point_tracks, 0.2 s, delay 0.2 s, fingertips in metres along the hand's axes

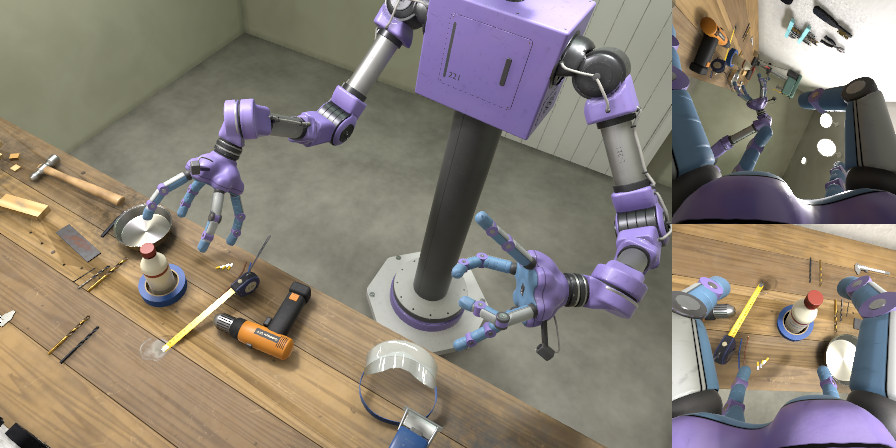R -327 6 1152, -45 88 15, -47 -37 80, 182, tips 0 -101 179, 101 0 179, 0 101 179, -100 0 179. L 222 112 900, -100 -2 4, -4 55 -84, 59, tips 0 40 171, 146 0 157, 0 -39 171, -145 0 159. Camera 1070, 2 -64 -76
0: (213.2, 178.5, 1.135)
1: (202.9, 243.5, 1.071)
2: (181.7, 210.2, 1.234)
3 thumb: (0.000, -0.101, 0.179)
4 index: (0.101, 0.000, 0.179)
5 middle: (0.000, 0.101, 0.179)
6 ring: (-0.100, 0.000, 0.179)
10: (527.9, 287.8, 0.896)
11: (463.5, 300.9, 0.867)
12: (456.2, 272.0, 0.933)
13 thumb: (0.000, 0.040, 0.171)
14 index: (0.146, 0.000, 0.157)
15 middle: (0.000, -0.039, 0.171)
16 ring: (-0.145, 0.000, 0.159)

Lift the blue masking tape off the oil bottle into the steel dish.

0: (193.4, 195.4, 1.165)
1: (167.2, 251.1, 1.072)
2: (165.2, 230.0, 1.258)
3 thumb: (0.000, -0.102, 0.179)
10: (527.9, 287.9, 0.896)
11: (463.5, 301.0, 0.867)
12: (456.2, 272.0, 0.933)
13 thumb: (0.000, 0.039, 0.171)
14 index: (0.145, 0.000, 0.158)
16 ring: (-0.146, 0.000, 0.158)
